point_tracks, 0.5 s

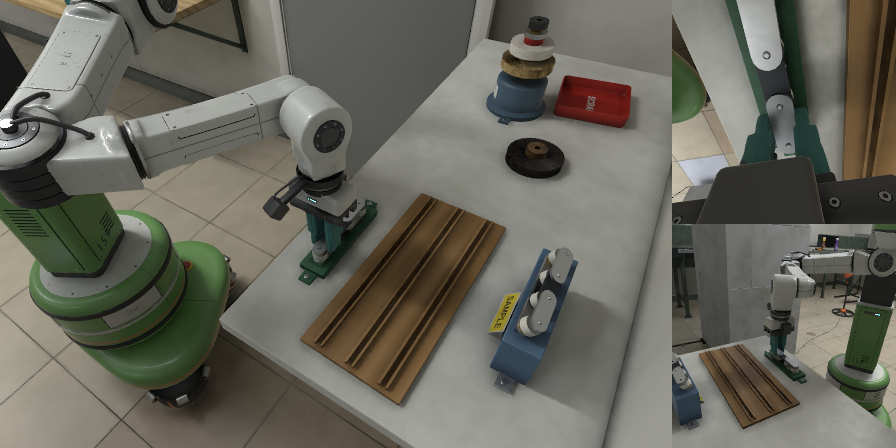R -17 24 729, 4 70 72, 83 38 -41, 21. Base. Camera 593, -5 -68 -73
0: (320.5, 183.0, 0.643)
1: (315.1, 232.6, 0.737)
2: (334.9, 242.2, 0.720)
base: (0.000, 0.000, 0.000)

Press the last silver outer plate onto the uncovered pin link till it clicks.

0: (320.4, 182.4, 0.641)
1: (320.1, 234.4, 0.731)
2: (329.8, 239.1, 0.723)
